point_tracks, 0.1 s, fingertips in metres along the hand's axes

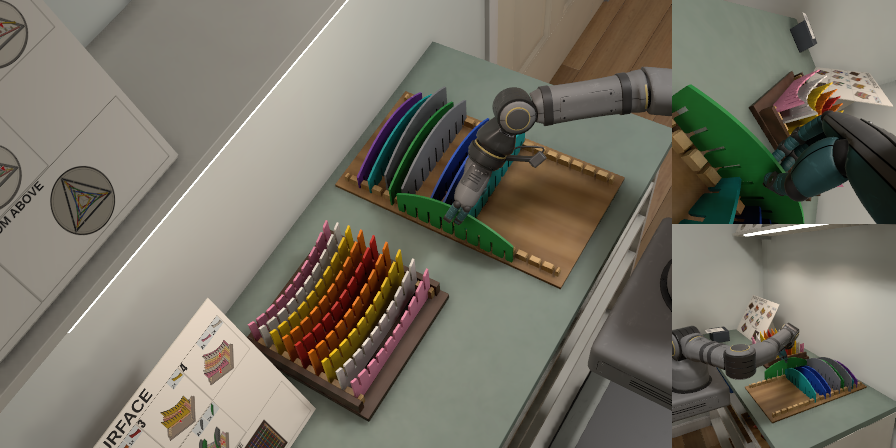R 219 -20 1618, -14 44 89, -55 71 -44, 12, tips 12 27 104, 17 52 106, 3 52 105. Base. Camera 1453, -14 -55 -83
0: (477.6, 178.8, 1.512)
1: (463.0, 205.3, 1.625)
2: (454.2, 218.1, 1.611)
3 thumb: (0.012, 0.027, 0.104)
4 index: (0.017, 0.052, 0.106)
5 middle: (0.003, 0.052, 0.105)
base: (0.000, 0.000, 0.000)

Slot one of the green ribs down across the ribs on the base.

0: (477.5, 178.9, 1.512)
1: (462.5, 206.1, 1.625)
2: (454.7, 217.4, 1.612)
3 thumb: (0.012, 0.029, 0.104)
4 index: (0.017, 0.048, 0.106)
5 middle: (0.003, 0.049, 0.105)
